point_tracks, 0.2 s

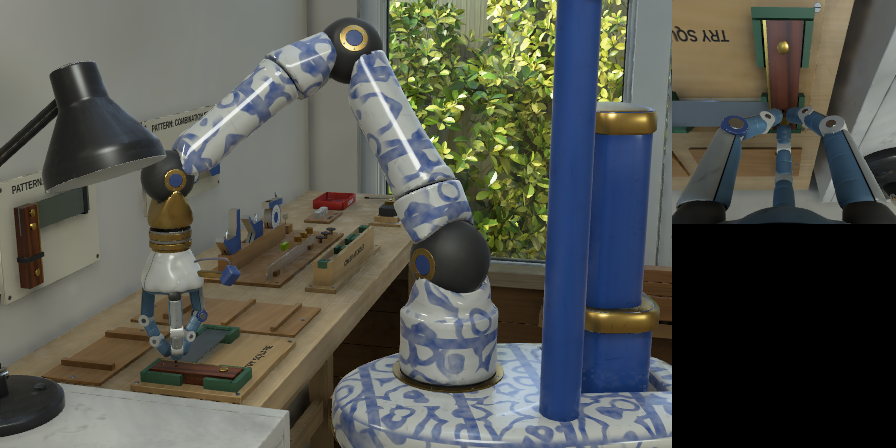R -233 179 1353, 1 98 22, -72 15 -67, 7, tips 0 -11 147, 11 5 147, -11 6 146. Camera 533, -1 -97 -22
0: (170.9, 266.6, 1.327)
1: (182.3, 344.2, 1.363)
2: (166.5, 348.8, 1.344)
3: (0.000, -0.011, 0.147)
4: (0.011, 0.005, 0.147)
5: (-0.011, 0.006, 0.146)

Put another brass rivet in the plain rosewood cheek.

0: (170.9, 269.5, 1.328)
1: (180.3, 347.6, 1.361)
2: (168.8, 351.0, 1.348)
3: (0.000, -0.006, 0.144)
4: (0.004, 0.002, 0.143)
5: (-0.004, 0.003, 0.143)
